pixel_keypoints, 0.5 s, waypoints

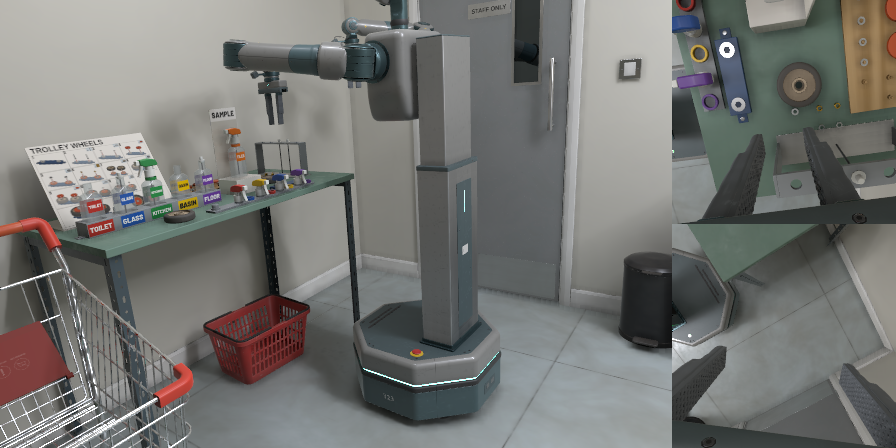R 86 -644 2344, 7 96 26, -24 -24 94, 125. L -253 -433 2133, 8 97 25, -79 -9 61, 43. Base. Camera 1222, -8 -96 -26

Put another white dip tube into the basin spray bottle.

R516252500 L448321558445362554455361562 B500500500
